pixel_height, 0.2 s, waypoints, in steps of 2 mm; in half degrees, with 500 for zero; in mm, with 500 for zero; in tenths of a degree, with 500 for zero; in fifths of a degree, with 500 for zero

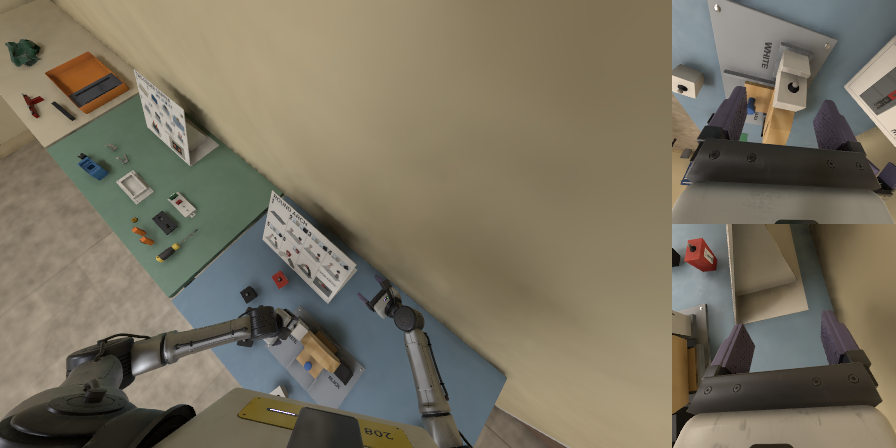R 125 843 87, -57 58 59, 72 0 69, 80. L -177 853 -43, 16 98 -12, 58 1 81, 80. Base. Head 10 68. Camera 1803, 0 93 37, 100 0 0

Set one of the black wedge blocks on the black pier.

R369288480 L278329476511492515500
